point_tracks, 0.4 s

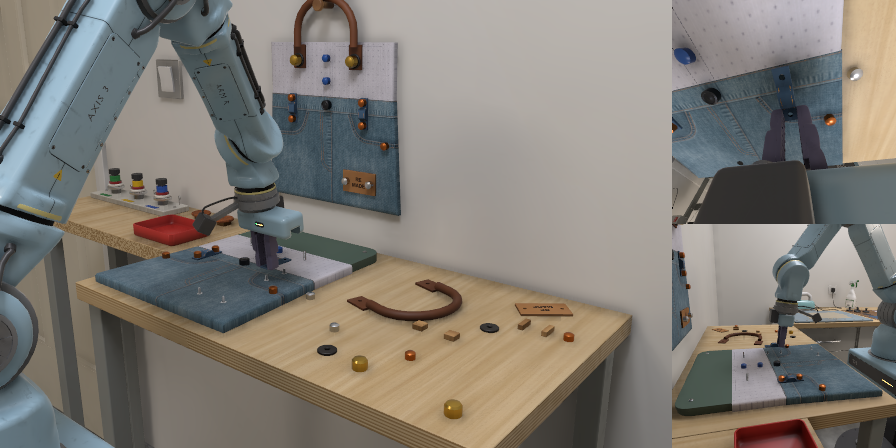R -114 55 1076, 7 93 35, 76 17 -63, 14. Camera 393, -1 -96 -27
0: (253.9, 185.0, 1.034)
1: (255.4, 255.5, 1.086)
2: (270.1, 259.9, 1.065)

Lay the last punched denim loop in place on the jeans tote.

0: (253.2, 188.2, 1.035)
1: (257.5, 259.3, 1.084)
2: (266.3, 261.9, 1.071)
